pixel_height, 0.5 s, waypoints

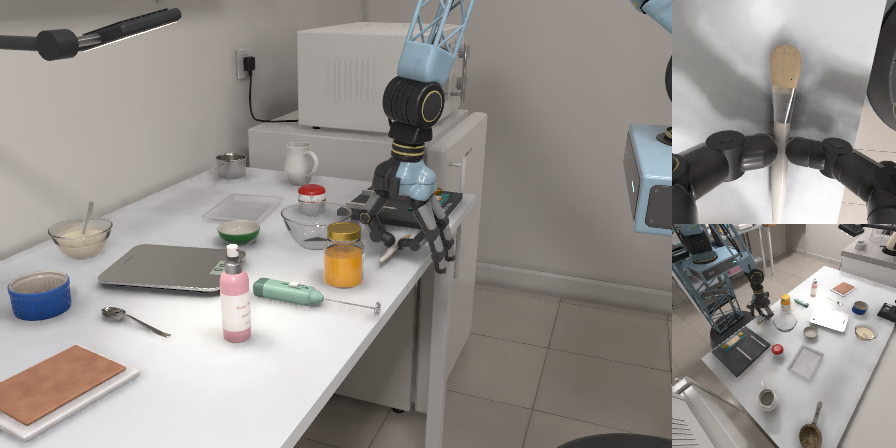R 116 478 1193, -7 100 4, 91 8 -40, 5, tips 0 -17 158, 30 95 176, 0 11 160, -30 95 176. Camera 492, 0 34 94, 100 0 0

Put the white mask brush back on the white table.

R395251002500500500495t500504498i500502499m500496498r500503499
